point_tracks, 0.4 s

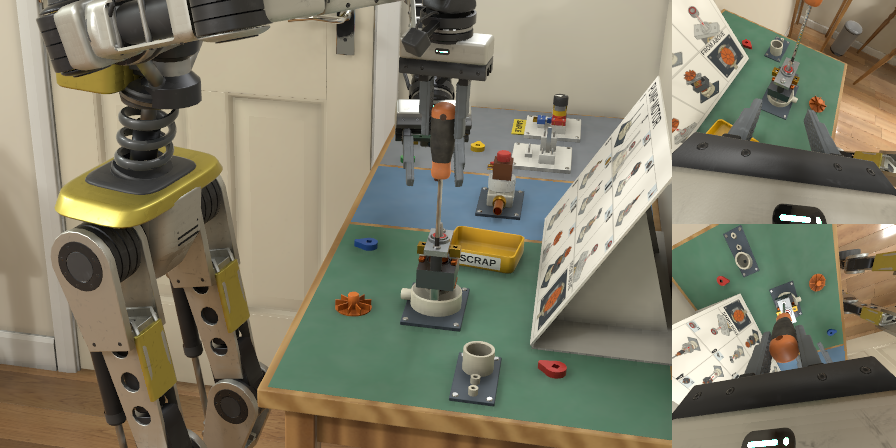R 139 -127 1403, 0 90 43, -95 -14 29, 32. L 144 -70 1585, -1 89 -46, -100 -2 0, 60. Base. Camera 753, 1 -91 -42
0: (446.3, 34.8, 1.352)
1: (462.0, 127.6, 1.396)
2: (422.8, 123.1, 1.411)
10: (431.2, 106.7, 1.640)
11: (406.1, 174.9, 1.585)
12: (460.9, 175.8, 1.585)
base: (0.000, 0.000, 0.000)

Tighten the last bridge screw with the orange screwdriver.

0: (446.9, 30.6, 1.349)
1: (458.1, 122.1, 1.400)
2: (425.2, 120.8, 1.402)
10: (431.1, 106.8, 1.640)
11: (406.0, 175.0, 1.585)
12: (460.7, 176.0, 1.585)
